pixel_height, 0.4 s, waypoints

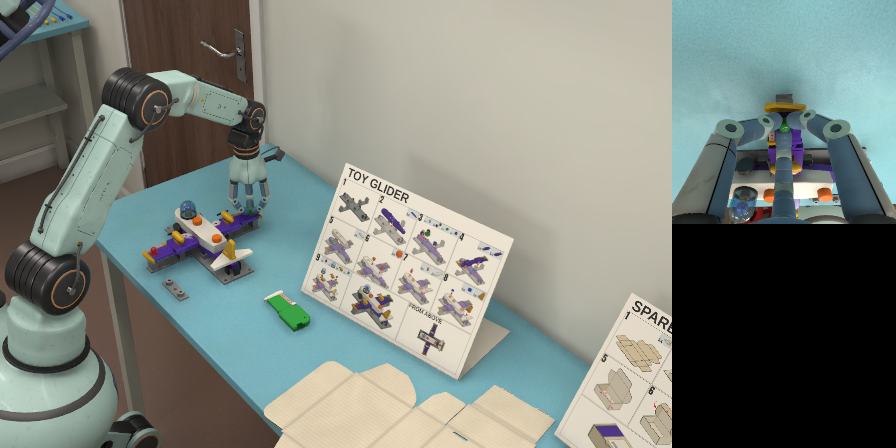R -199 1241 1833, 0 100 0, 11 0 -99, 8, tips 0 -11 146, 10 6 146, -11 6 146. Base. Camera 1300, 0 57 82, 100 0 0

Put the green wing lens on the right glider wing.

R249207058500500500503t500498500i502501500m498501500 B500500500
